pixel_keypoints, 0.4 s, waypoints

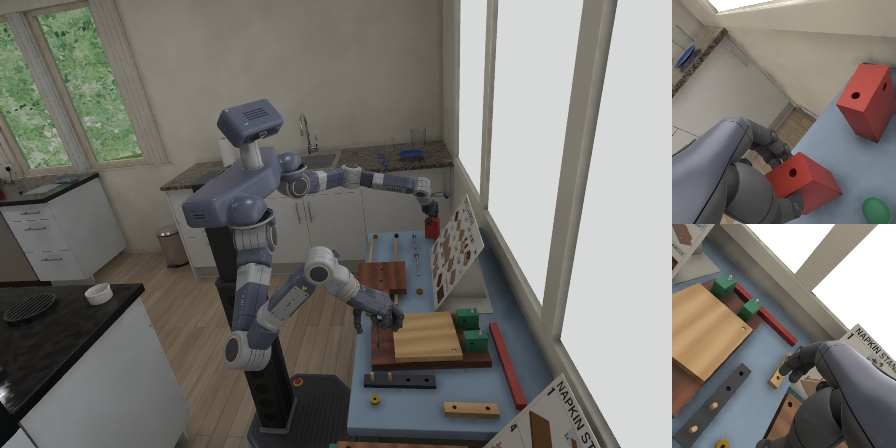R 102 255 932, 13 89 43, 99 -13 -3, 71, tips 15 3 124, 24 90 125, 7 89 125, -10 40 66, -21 39 60. L 444 -16 1724, 13 89 43, -45 44 -78, 29, tips 15 -24 124, 24 -68 126, 6 -69 126, -10 -40 64, -21 -39 57. Base. Camera 887, -13 -89 -43

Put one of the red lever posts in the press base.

R536593500520655500559648500t500500500i500500500r500500500l500500500 L594450493593488496595483490t502479495i498512497m500511496r500500495l501499497 B500500500
